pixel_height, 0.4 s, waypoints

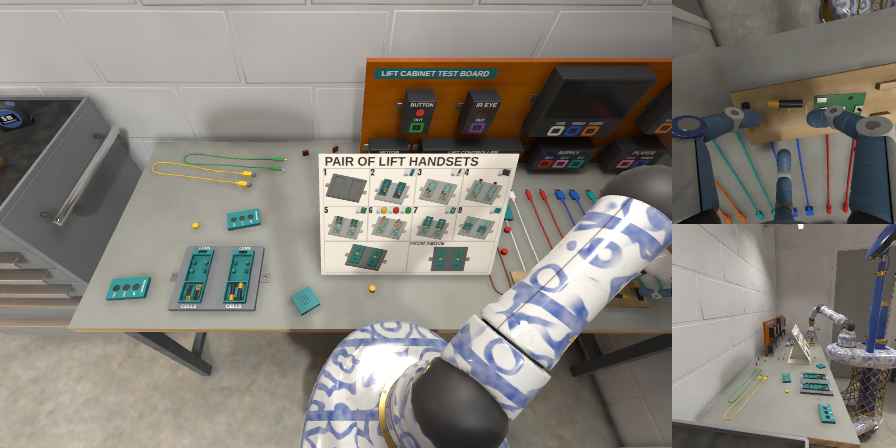R 671 686 318, -1 100 1, -76 -1 65, 56, tips 0 -36 137, 31 18 137, -31 18 138. Base. Camera 728, 0 82 58, 100 0 0

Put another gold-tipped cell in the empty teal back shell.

R616286019500498500499t500500500i500500500m500500500 B500500500
